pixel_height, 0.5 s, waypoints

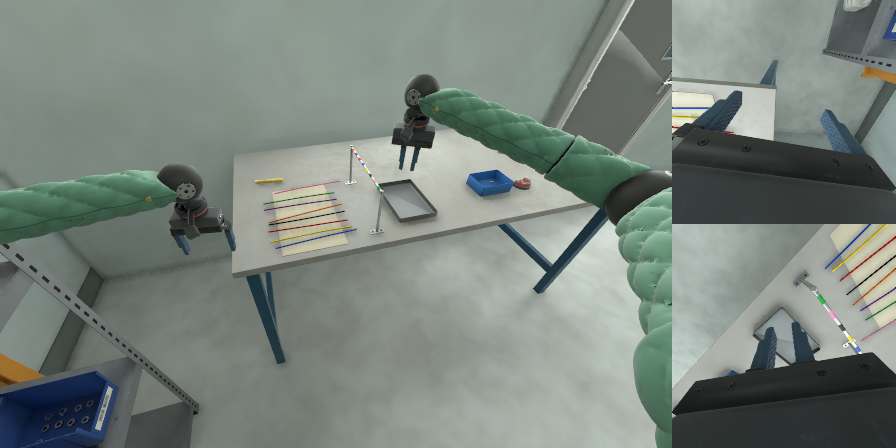R 218 431 739, 0 100 0, -97 0 25, 23. L -340 546 504, 0 100 0, -99 0 -12, 110. Head -7 42. Camera 702, 0 67 74, 100 0 0

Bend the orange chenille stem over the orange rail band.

R344174209501550499500 L209247156500500500500
